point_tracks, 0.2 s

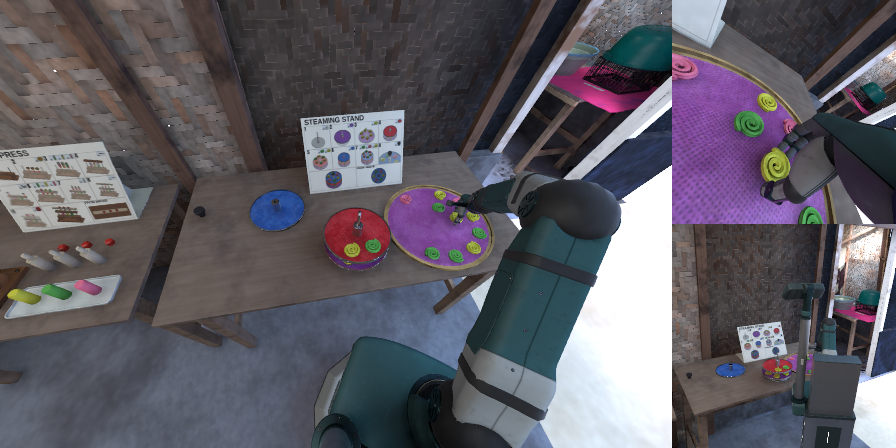R 474 -31 876, 0 60 80, 43 -72 54, 48, tips 15 13 125, 21 77 125, 4 75 125. Base. Head 24 53. Camera 709, 0 -60 -80
0: (470.9, 193.2, 0.781)
1: (454.9, 221.2, 0.858)
2: (457.3, 209.0, 0.895)
3: (0.015, 0.013, 0.125)
4: (0.021, 0.077, 0.125)
5: (0.004, 0.075, 0.125)
base: (0.000, 0.000, 0.000)
head: (0.422, 0.921)

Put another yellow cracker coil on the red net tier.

0: (468.4, 188.7, 0.762)
1: (452.7, 216.4, 0.843)
2: (454.4, 206.7, 0.872)
3: (0.016, 0.025, 0.123)
4: (0.021, 0.069, 0.124)
5: (0.004, 0.071, 0.124)
